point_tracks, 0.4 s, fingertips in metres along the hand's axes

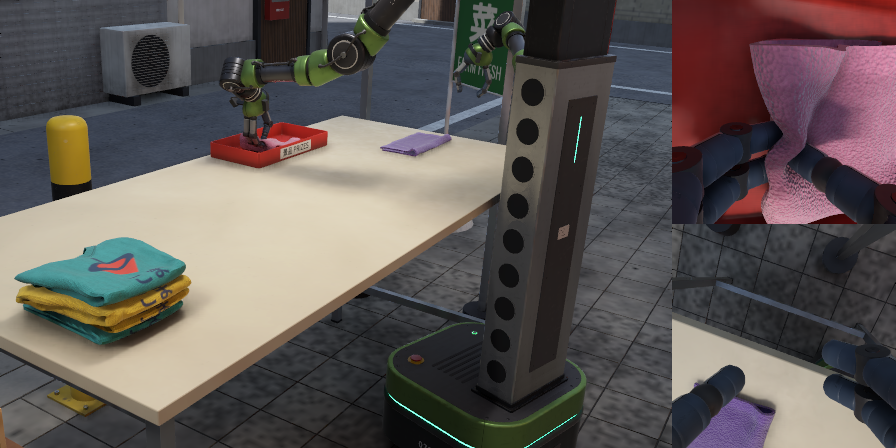R 442 -442 2532, -17 89 43, 97 22 -9, 47, tips 0 -33 146, 12 31 147, -12 31 147. L -218 -237 2213, 7 86 50, 54 -45 71, 1, tips 0 10 143, 12 -8 145, -12 -9 145. Base. Camera 603, 4 -94 -35
0: (477.9, 53.2, 2.481)
1: (459.0, 86.9, 2.535)
2: (479.0, 91.1, 2.529)
3 thumb: (0.000, -0.033, 0.146)
4 index: (0.012, 0.031, 0.147)
5 middle: (-0.012, 0.031, 0.147)
10: (254.5, 101.5, 2.153)
11: (261.8, 139.4, 2.221)
12: (257.2, 142.1, 2.206)
13 thumb: (0.000, 0.010, 0.143)
14 index: (0.012, -0.008, 0.145)
15 middle: (-0.012, -0.009, 0.145)
base: (0.000, 0.000, 0.000)

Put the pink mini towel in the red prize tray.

3 thumb: (0.000, -0.032, 0.146)
4 index: (0.012, 0.032, 0.147)
5 middle: (-0.012, 0.032, 0.147)
10: (245.9, 103.8, 2.123)
11: (253.3, 142.2, 2.190)
12: (248.9, 144.9, 2.175)
13 thumb: (0.000, -0.006, 0.135)
14 index: (0.012, 0.003, 0.140)
15 middle: (-0.012, 0.003, 0.139)
